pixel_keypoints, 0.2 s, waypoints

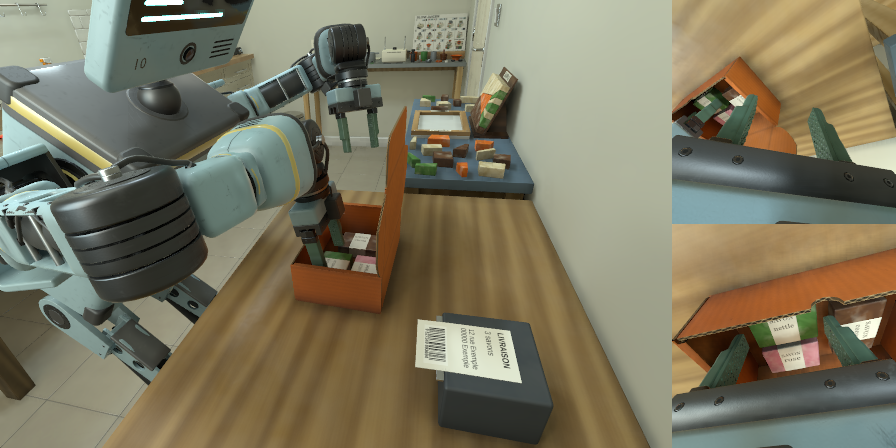R -9 55 667, 25 86 44, 28 -50 82, 87. L 56 -177 815, 16 96 25, 89 -25 39, 60. Base. Camera 438, -5 -86 -51

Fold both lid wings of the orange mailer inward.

R472414450482534452500487458 L540295500560378474525382496 B500500500
